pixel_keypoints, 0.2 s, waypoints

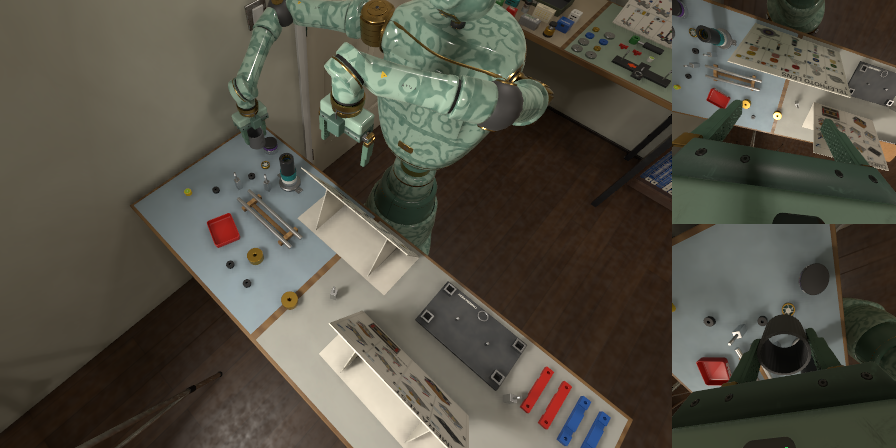R -288 -314 1290, -2 48 88, 76 -56 33, 59. L 21 -180 841, -2 48 88, 75 58 -31, 110. Base. Camera 1941, 2 -49 -87

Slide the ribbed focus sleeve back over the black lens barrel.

R433334456430381460446366458 L510325500529406500487363500 B500500500
